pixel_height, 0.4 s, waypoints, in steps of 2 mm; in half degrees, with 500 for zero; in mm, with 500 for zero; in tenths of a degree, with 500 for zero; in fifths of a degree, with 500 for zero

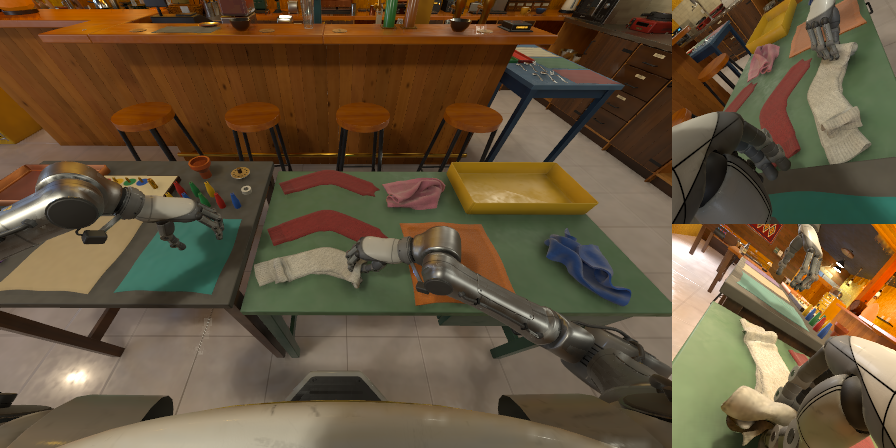R 61 560 310, -32 94 10, -89 -34 29, 7, tips 17 39 135, 25 63 136, 7 62 136, -11 56 132. L -341 457 331, 0 100 0, -87 0 -50, 69, tips 12 -8 134, 25 -94 135, 7 -93 135, -11 -94 131. Base. Head 0 50. Camera 1397, 0 77 64, 100 0 0

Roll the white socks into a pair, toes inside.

R357267419509500526493t502520492i498489496m499492496r500499500 L199239470500500500501t500500500i500500500m500500500r500500500 B500500500
